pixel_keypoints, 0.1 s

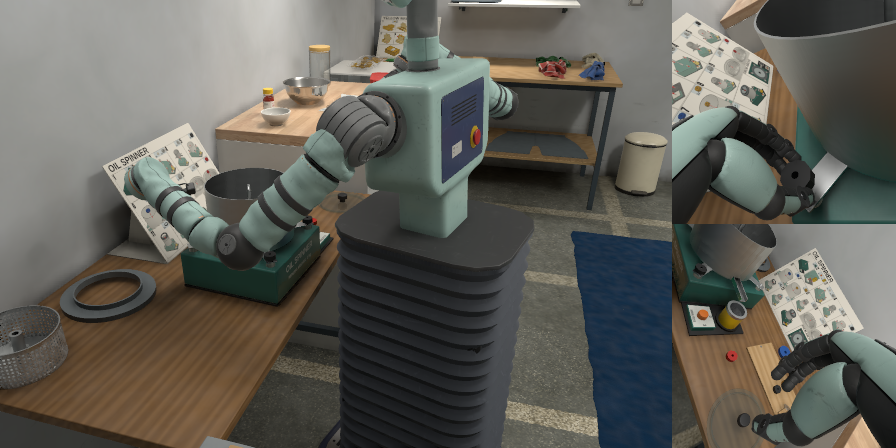R 146 -334 1668, 1 90 44, -98 10 -17, 33, tips 12 16 105, 21 62 105, 5 62 105. L -348 12 1375, 30 86 42, 13 40 -91, 21, tips 13 -18 105, 20 -52 106, 5 -51 105. Base. Camera 1501, -1 -90 -43

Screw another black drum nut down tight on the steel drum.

R550265500t500500500m500500500 L333442500354510507355504496t500488498i499507498m501505499
